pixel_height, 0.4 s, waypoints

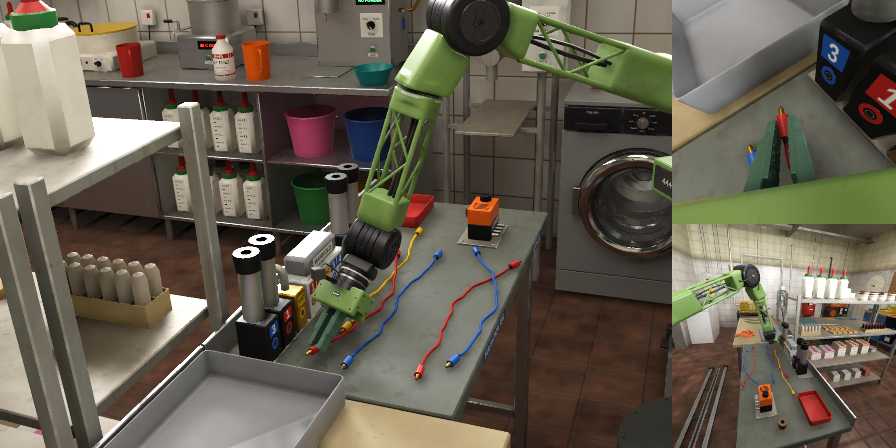R -97 812 1290, -52 67 -53, -71 0 70, 11. Base. Camera 845, -3 39 92, 100 7 0

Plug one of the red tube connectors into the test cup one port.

R314339047501539500489 B500500500
